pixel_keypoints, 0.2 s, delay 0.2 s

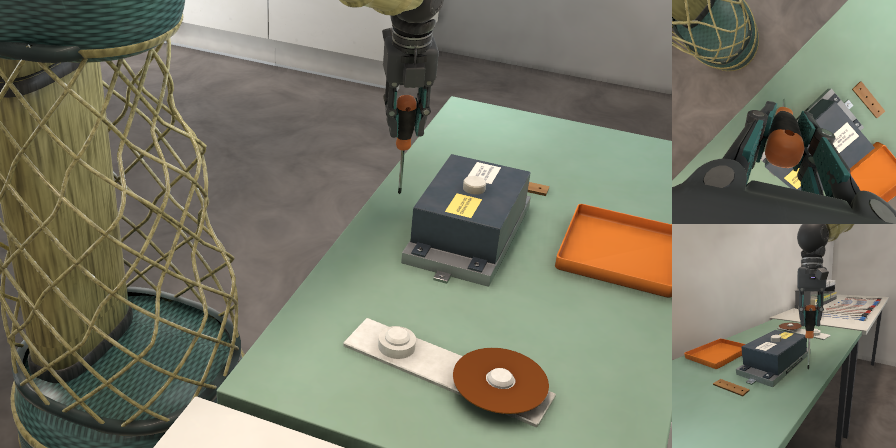R 117 -176 1558, -2 76 65, 100 -5 8, 31. Camera 1701, 3 -84 -54

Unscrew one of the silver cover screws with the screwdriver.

R614217530598316521615305532
